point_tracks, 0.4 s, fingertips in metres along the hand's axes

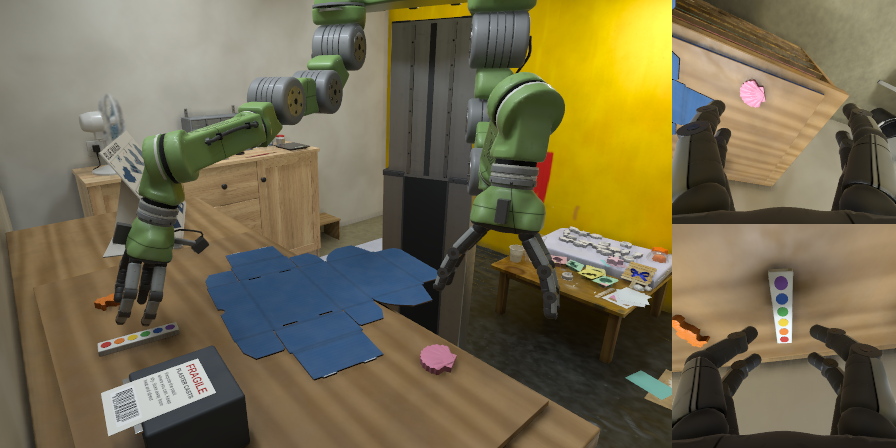R -333 134 709, -31 94 15, 47 29 -83, 58, tips 18 -37 147, 18 37 147, -18 37 147, -18 -37 147. L 225 96 612, -9 98 17, 85 17 -50, 126, tips 18 74 147, 18 -74 147, -18 -74 147, -18 74 147. Base. Camera 442, -2 -94 -34
0: (150.2, 236.5, 0.690)
1: (130.2, 294.5, 0.741)
2: (133.9, 315.9, 0.676)
3 thumb: (0.018, -0.037, 0.147)
4 index: (0.018, 0.037, 0.147)
5 middle: (-0.018, 0.037, 0.147)
6 ring: (-0.018, -0.037, 0.147)
10: (507.4, 206.8, 0.591)
11: (550.7, 303.9, 0.575)
12: (443.7, 278.6, 0.649)
13 thumb: (0.018, 0.074, 0.147)
14 index: (0.018, -0.074, 0.147)
15 middle: (-0.018, -0.074, 0.147)
16 ring: (-0.018, 0.074, 0.147)
base: (0.000, 0.000, 0.000)

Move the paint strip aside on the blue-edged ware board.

0: (144.1, 237.3, 0.686)
1: (124.3, 295.6, 0.736)
2: (128.0, 317.3, 0.672)
10: (507.3, 207.1, 0.591)
11: (550.6, 304.1, 0.575)
12: (443.6, 278.8, 0.648)
